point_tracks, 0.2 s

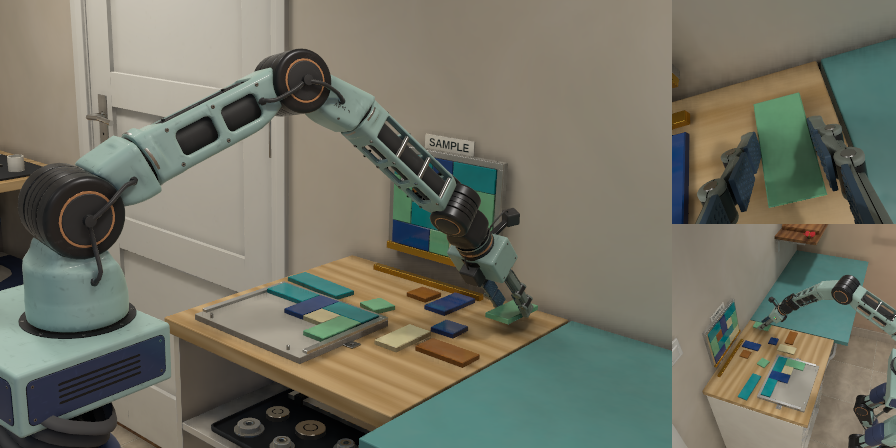R 319 142 1639, 45 59 67, 72 20 -66, 48. Base. Camera 640, 2 -96 -28
0: (487.5, 264.1, 1.559)
1: (493.9, 296.1, 1.662)
2: (525.6, 305.7, 1.617)
base: (0.000, 0.000, 0.000)

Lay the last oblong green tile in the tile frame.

0: (465.9, 253.9, 1.559)
1: (475.6, 287.3, 1.659)
2: (502.4, 295.3, 1.621)
